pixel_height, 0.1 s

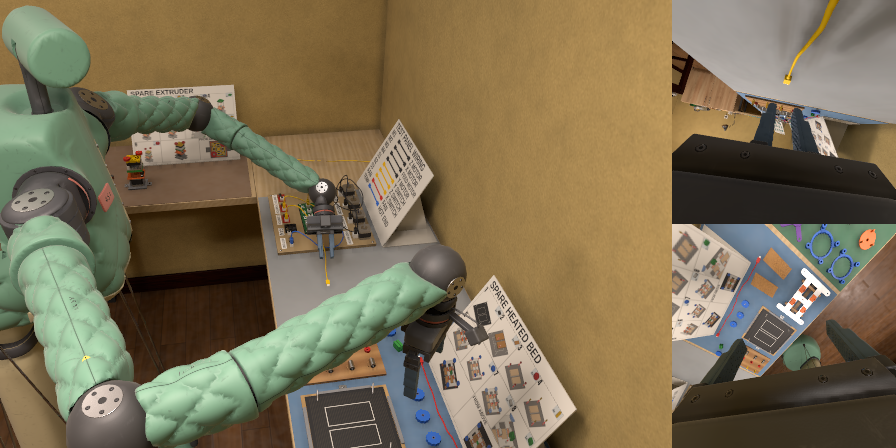R 165 813 756, 0 100 0, -49 0 -87, 110. L -10 1171 1548, 8 58 -81, 99 1 10, 22. Base. Camera 1246, 1 56 83, 100 -2 0

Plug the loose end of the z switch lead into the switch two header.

R424367433 L327257065499498499500 B500500500
